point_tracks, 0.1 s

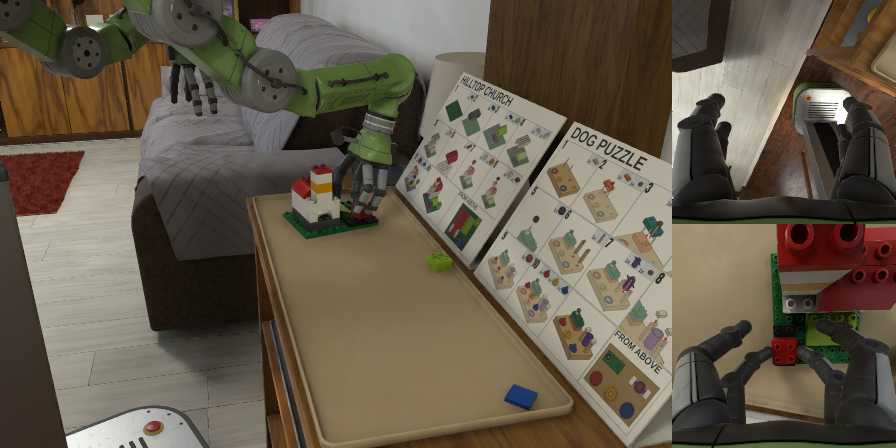R 38 -41 1244, -27 93 26, -43 -36 83, 70, tips 19 -43 145, 18 43 145, -18 22 148, -18 -21 147. L -332 -281 1454, 0 91 41, 56 34 -75, 126, tips 18 74 147, 18 -74 147, -18 -74 147, -18 74 147. Base. Camera 523, 0 -91 -41
0: (371.2, 144.8, 1.213)
1: (364.4, 210.3, 1.207)
2: (343.9, 195.3, 1.282)
3: (0.019, -0.043, 0.145)
4: (0.018, 0.043, 0.145)
5: (-0.018, 0.022, 0.148)
6: (-0.018, -0.021, 0.147)
10: (187.3, 49.3, 1.405)
11: (205.0, 108.4, 1.399)
12: (180.5, 96.4, 1.509)
13: (0.018, 0.074, 0.147)
14: (0.018, -0.074, 0.147)
15: (-0.018, -0.074, 0.147)
16: (-0.018, 0.074, 0.147)
base: (0.000, 0.000, 0.000)

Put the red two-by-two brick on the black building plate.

0: (371.7, 145.4, 1.213)
1: (364.6, 210.8, 1.207)
2: (344.1, 195.6, 1.282)
5: (-0.018, 0.009, 0.144)
6: (-0.018, -0.008, 0.144)
10: (187.5, 49.3, 1.405)
11: (205.2, 108.4, 1.399)
12: (180.6, 96.4, 1.509)
